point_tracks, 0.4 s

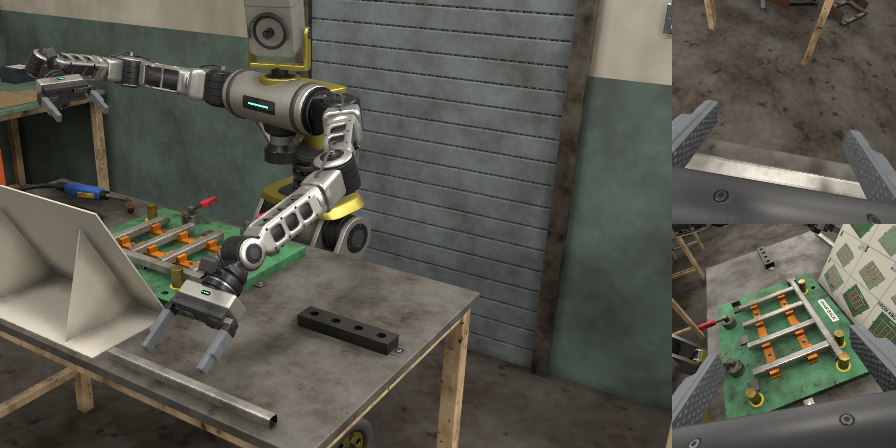R -610 -268 1812, 64 64 -43, -70 25 -67, 110. L -258 210 1223, -46 77 -45, -84 -21 50, 110. Base. Camera 726, 2 -93 -36
0: (56.3, 83.1, 1.864)
1: (104.8, 106.9, 1.855)
2: (54.5, 115.1, 1.769)
10: (215.0, 293.1, 1.277)
11: (146.8, 341.4, 1.255)
12: (206.0, 365.3, 1.190)
base: (0.000, 0.000, 0.000)

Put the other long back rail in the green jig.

0: (56.3, 83.1, 1.864)
1: (104.8, 106.9, 1.855)
2: (54.5, 115.2, 1.769)
10: (215.7, 311.0, 1.289)
11: (148.2, 359.2, 1.268)
12: (206.9, 383.7, 1.203)
